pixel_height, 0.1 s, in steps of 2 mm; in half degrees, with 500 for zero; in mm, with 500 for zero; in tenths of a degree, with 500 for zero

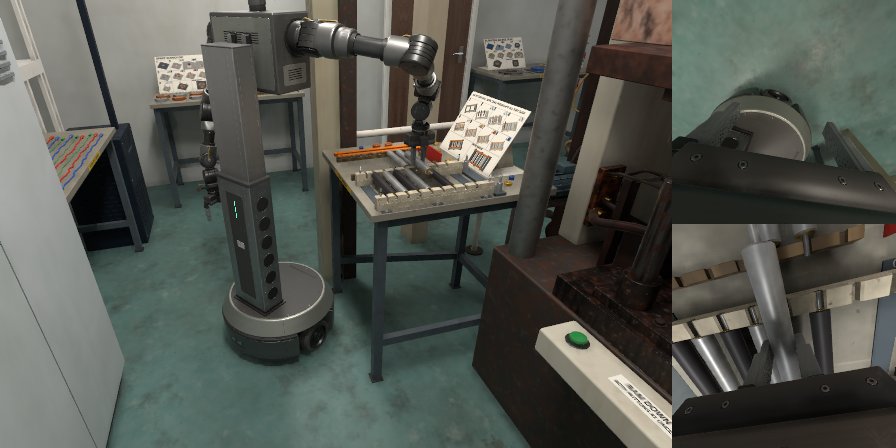R 314 598 1599, 0 100 0, 96 0 27, 29. L -631 986 1938, 0 100 0, 49 0 87, 110. Base. Camera 1549, -1 48 88, 100 2 0

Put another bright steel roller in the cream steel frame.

R425165476500500500490 L217213281 B500500500
